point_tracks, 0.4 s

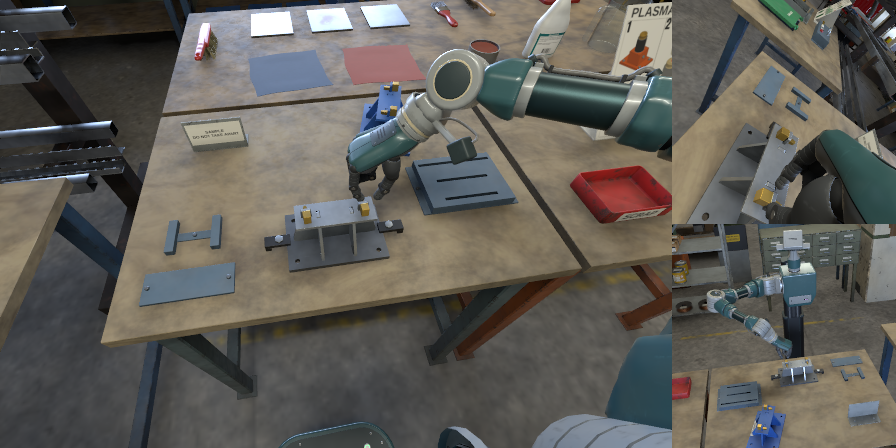R 57 -52 556, 0 58 81, -100 6 -4, 7, tips 15 31 124, 16 61 126, 6 45 62, -10 42 56, -22 42 51. Base. Head -10 54. Camera 557, 0 -59 -81
0: (374.4, 138.6, 0.458)
1: (375.5, 192.7, 0.556)
2: (360.0, 193.5, 0.555)
3: (0.015, 0.031, 0.124)
4: (0.016, 0.061, 0.126)
5: (0.006, 0.045, 0.062)
6: (-0.010, 0.042, 0.056)
7: (-0.022, 0.042, 0.051)
base: (0.000, 0.000, 0.000)
head: (-0.170, 0.940)

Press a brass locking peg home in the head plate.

0: (402.5, 112.6, 0.413)
1: (401.2, 176.5, 0.511)
2: (378.5, 177.7, 0.510)
3: (0.015, 0.024, 0.124)
4: (0.015, 0.069, 0.126)
5: (0.006, 0.044, 0.070)
6: (-0.010, 0.040, 0.064)
7: (-0.021, 0.039, 0.057)
head: (-0.168, 0.940)
